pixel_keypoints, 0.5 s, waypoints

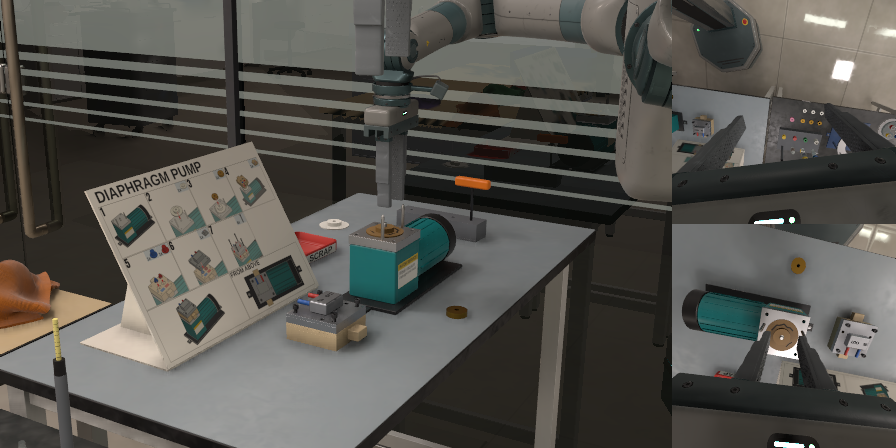R 98 -49 1667, 0 96 29, -47 26 -85, 43. L 46 -164 894, 0 95 30, -24 29 -93, 128. Base. Camera 640, 0 -96 -30

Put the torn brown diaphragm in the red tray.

R548401513556491513539504514 L549097500 B500500500
